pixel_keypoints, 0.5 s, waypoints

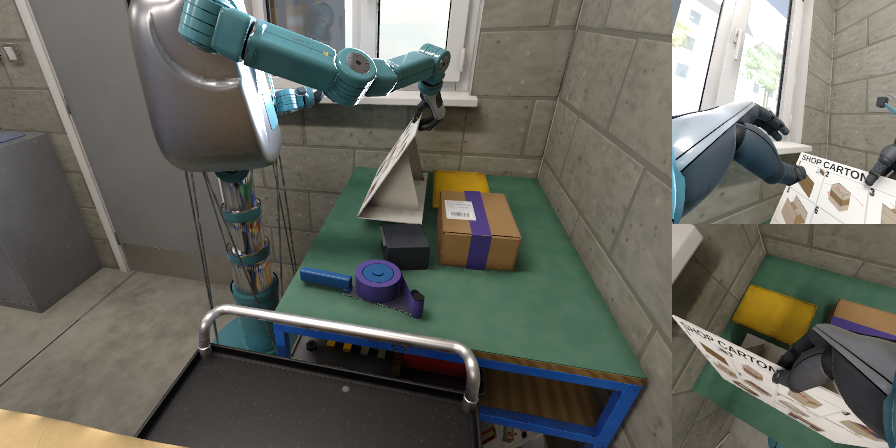R 253 -319 1145, -43 26 86, 77 61 20, 0, tips 14 41 124, 20 52 124, 3 53 125. L 57 -427 1208, 94 34 1, -32 90 -31, 55, tips 15 -12 125, 21 -82 126, 4 -82 125. Base. Camera 1409, -3 -87 -49

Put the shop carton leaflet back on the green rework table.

R604337520576363518581369518t507536480i500482491m501484491 L482286499512321499520290501t500500500m500502500 B500500500
